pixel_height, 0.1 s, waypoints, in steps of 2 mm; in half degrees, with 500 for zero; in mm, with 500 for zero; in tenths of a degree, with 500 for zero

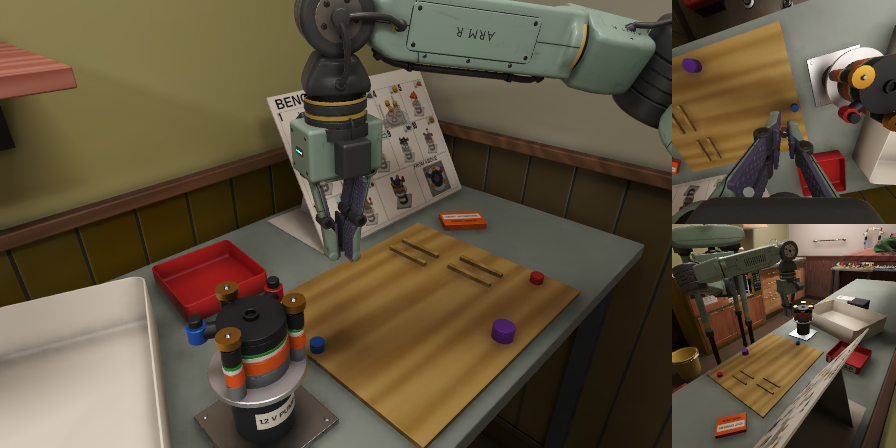R -3 277 468, 0 100 1, -89 0 -45, 8. Base. Camera 1237, -1 47 88, 100 2 0

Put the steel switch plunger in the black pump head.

R306253486500487500499 B500501500
